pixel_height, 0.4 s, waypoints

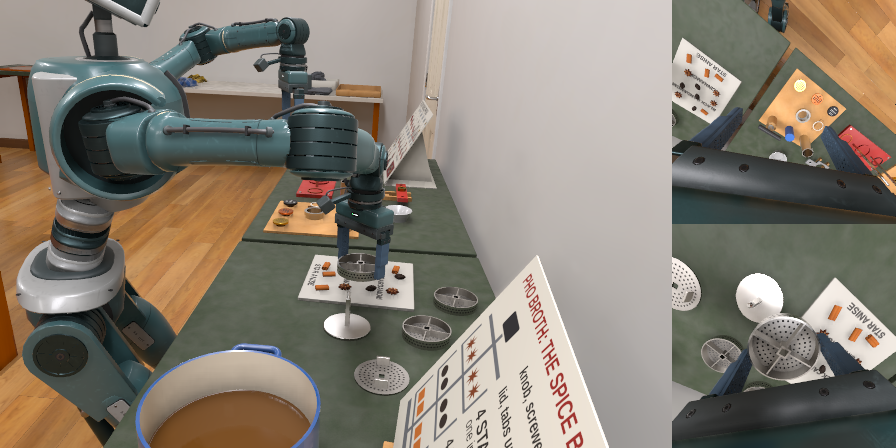R 67 426 909, 0 100 0, -68 0 73, 89. L -101 220 1298, 0 100 0, -32 0 95, 110. Base. Camera 531, 2 36 93, 100 -4 0

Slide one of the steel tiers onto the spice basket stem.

R354266114500514500491 L291119310 B500500500
